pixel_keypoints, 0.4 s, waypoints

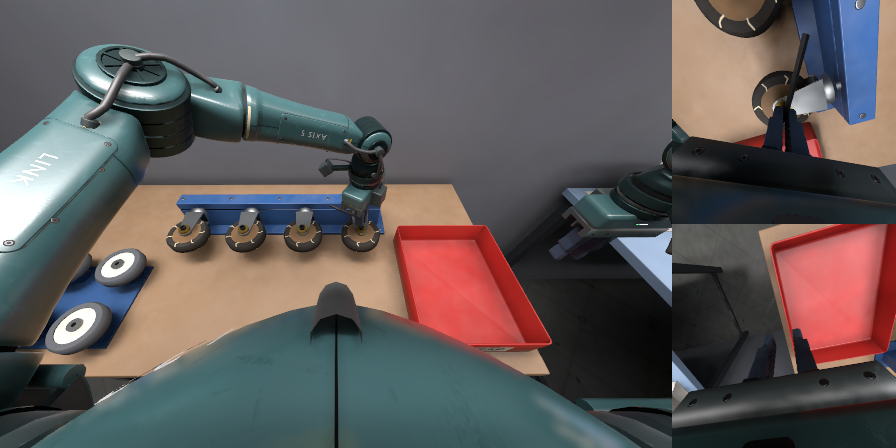R 420 50 405, 0 64 77, -100 1 0, 24. L 60 -11 547, 1 64 77, 53 -65 54, 5. Base. Head 0 50. Camera 549, 0 -64 -76

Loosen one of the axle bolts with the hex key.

R797470501 L527435506526486511519500500 B500500500 E501500
